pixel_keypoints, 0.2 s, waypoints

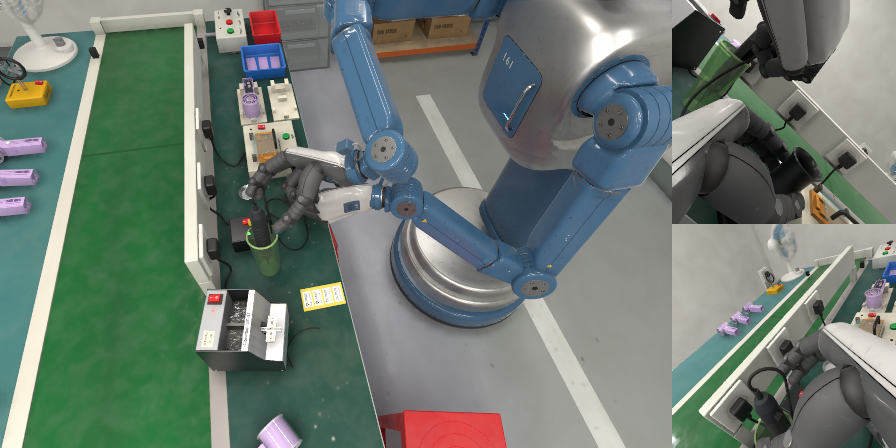R -141 -36 794, -68 71 19, -54 -66 53, 88, tips 21 11 177, 34 121 178, 9 119 178, -14 57 94, -30 55 85. L -89 -127 989, -70 -49 52, 71 -57 42, 38, tips 22 -36 176, 29 -95 178, 6 -96 178, -18 -95 173, -39 -93 155. Camera 848, 3 -56 -83

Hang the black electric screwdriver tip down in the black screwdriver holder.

R465419507437502511419462500t500510500i500490500m500489500r500500500l500500499 L497457500471419497459433503t503470491i500517495m500510497r501505498l500500500
